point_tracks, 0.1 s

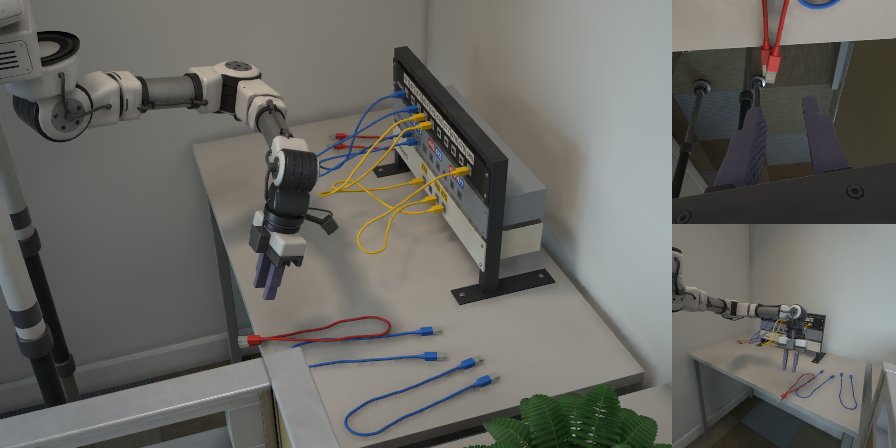R -122 108 1537, -25 87 41, 48 49 -73, 28. Base. Camera 1111, -4 -81 -58
0: (280.2, 225.0, 1.487)
1: (258.4, 278.3, 1.554)
2: (270.1, 293.4, 1.519)
base: (0.000, 0.000, 0.000)

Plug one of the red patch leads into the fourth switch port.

0: (277.2, 237.0, 1.491)
1: (256.9, 287.1, 1.565)
2: (264.3, 303.5, 1.527)
